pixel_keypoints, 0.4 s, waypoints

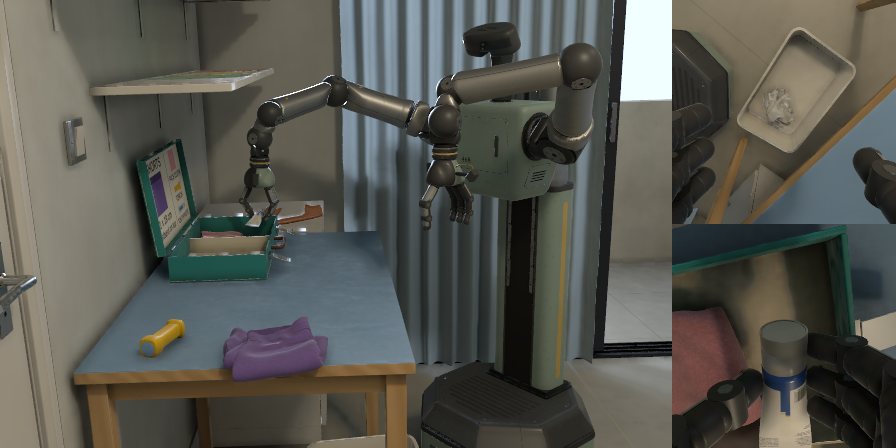R -235 -29 2143, -4 97 24, 99 7 -10, 25, tips 0 -21 144, 23 20 146, 0 21 146, -23 21 146. L 257 -10 1682, 2 97 23, -80 16 -57, 89, tips 0 54 145, 23 -53 147, 0 -52 147, -23 -53 147. Base. Camera 1352, -3 -97 -24

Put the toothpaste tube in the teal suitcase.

R416435503412493502423493504t500512496i500493498m500493498r500494498 L607418500588497498623487501t500500500i500501499m500500500r500500500 B500500500
